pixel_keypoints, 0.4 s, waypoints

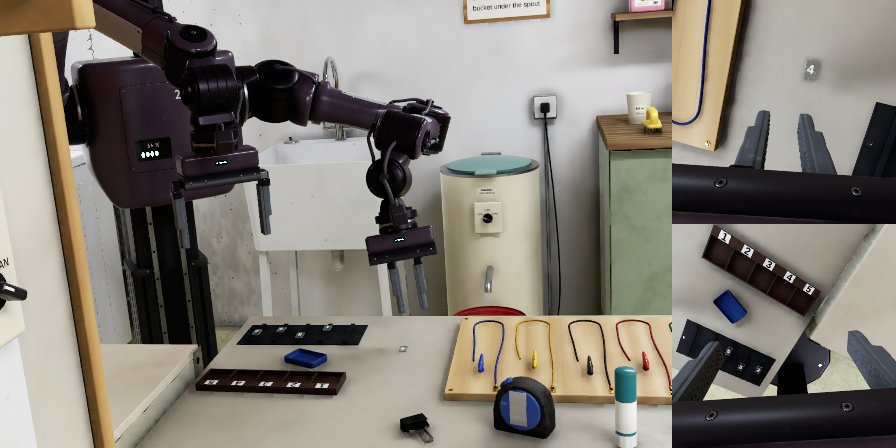R -161 12 1307, 8 97 24, -93 16 -33, 110. L 125 130 1467, 18 98 -4, -98 18 11, 24. Camera 542, -8 -97 -24

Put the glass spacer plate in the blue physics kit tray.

R380390501432500501346522501 L559545446550653470578653467
